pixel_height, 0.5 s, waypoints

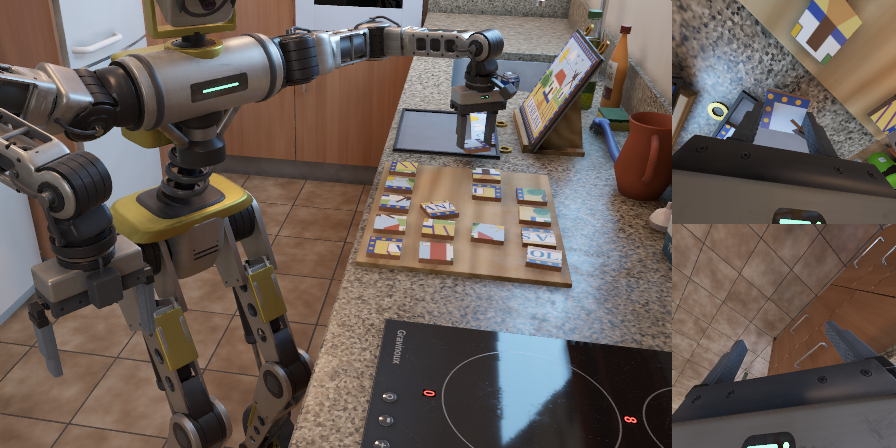R -275 512 654, 0 100 0, 72 0 69, 110. L 311 533 1402, 1 100 0, -95 1 -30, 55. Base. Camera 584, 1 47 88, 100 -1 0

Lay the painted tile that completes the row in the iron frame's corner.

R102341072 L484136041501551500494
